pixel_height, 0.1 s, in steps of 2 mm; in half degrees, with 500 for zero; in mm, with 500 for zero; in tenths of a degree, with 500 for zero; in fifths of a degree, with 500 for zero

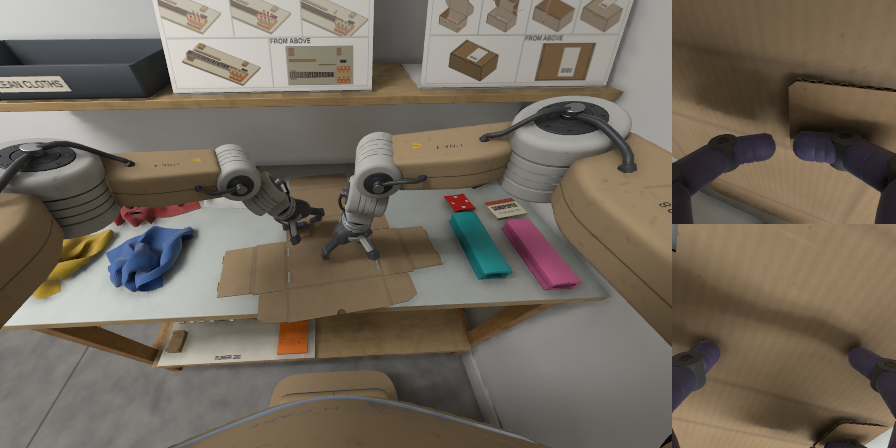R 23 492 343, -13 97 21, -87 -1 -50, 87, tips 0 -52 145, 0 52 146. L -77 495 433, 28 86 43, -92 37 -15, 10, tips 0 14 128, 0 -13 128. Base. Head -3 49. Camera 1310, 0 75 66, 100 0 0

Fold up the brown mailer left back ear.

R344250404499499500499t500500501i500499501 L308222410500500502507t500503503i500497502 B500500500
